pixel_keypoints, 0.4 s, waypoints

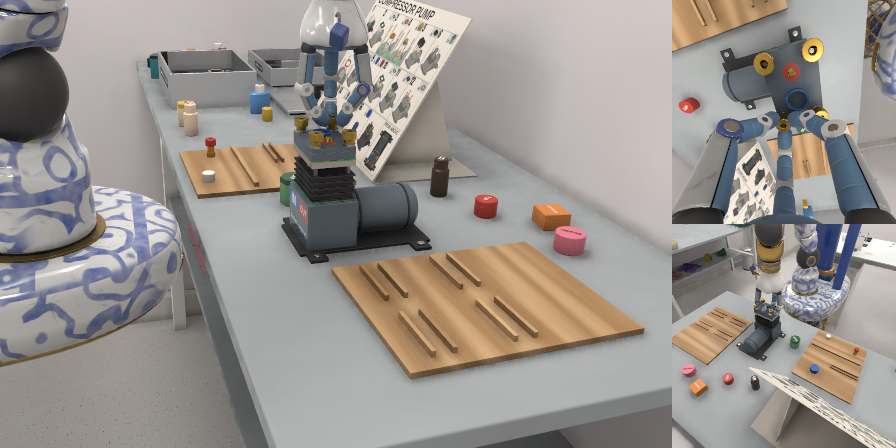R -5 -146 938, -2 92 40, -90 -20 40, 11, tips 0 -14 147, 11 6 146, -11 8 146. Base. Camera 406, 3 -92 -40

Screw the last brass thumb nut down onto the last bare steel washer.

R498195500498336497495330503t500518491i479488486m520486486 B500500500
